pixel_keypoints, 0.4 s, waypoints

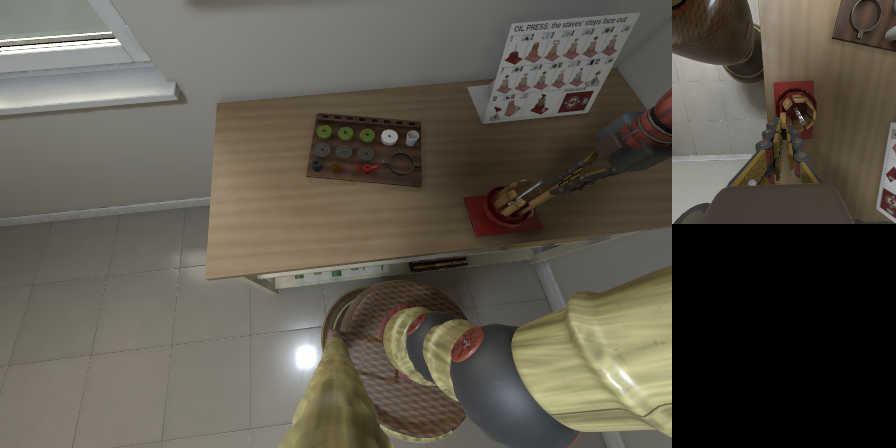R 524 -90 592, -1 36 93, -12 -93 36, 6. Base. Camera 779, 0 -36 -93

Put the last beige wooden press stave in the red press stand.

R760409562715456554711447549 B500500500
